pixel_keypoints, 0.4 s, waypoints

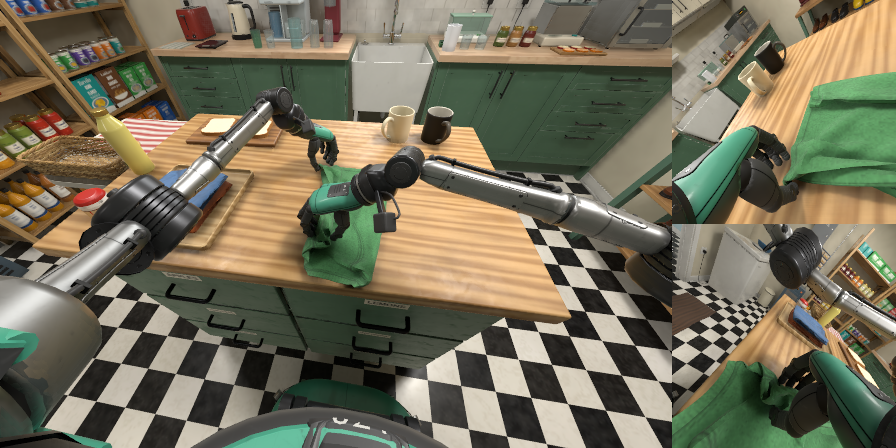R -29 20 480, -16 62 77, -97 -24 0, 34, tips 15 22 124, 21 71 125, 4 72 125, -13 72 122, -28 73 109. L -36 -178 665, 2 65 76, -79 48 -38, 32, tips 15 -23 124, 21 -71 125, 4 -70 125, -12 -71 121, -28 -73 110. Base. Head 9 43. Camera 1307, -2 -65 -76

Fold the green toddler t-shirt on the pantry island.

R500453493506520491484513496t500499500i500501500m500500500r500500500l500500500 L483345490481410494492401489t500500500i500499499m500500500r500500500l500500500 E499496
